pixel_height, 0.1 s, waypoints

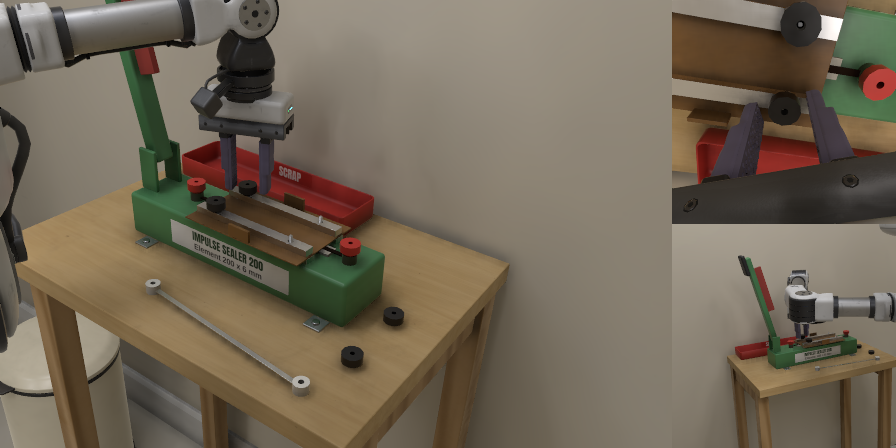R -98 391 792, 0 100 -1, -98 0 21, 36. Base. Camera 487, 2 49 87, 100 -5 0

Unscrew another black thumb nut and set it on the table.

R247181097500500500464 B500500500
